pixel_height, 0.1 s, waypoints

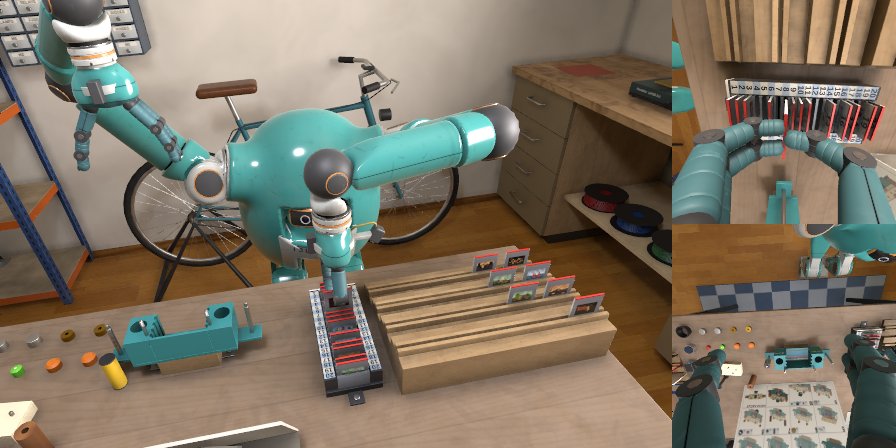R -359 273 648, 0 100 0, 99 0 17, 126, tips 0 -75 146, 12 74 147, -12 74 147. L -29 509 546, -1 100 1, 16 1 -99, 0, tips 0 8 129, 12 -7 130, -12 -6 130. Base. Camera 598, -3 55 83, 100 6 0

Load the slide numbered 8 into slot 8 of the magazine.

L336295087499500500500t500490493i500509495m500508495 B500500500
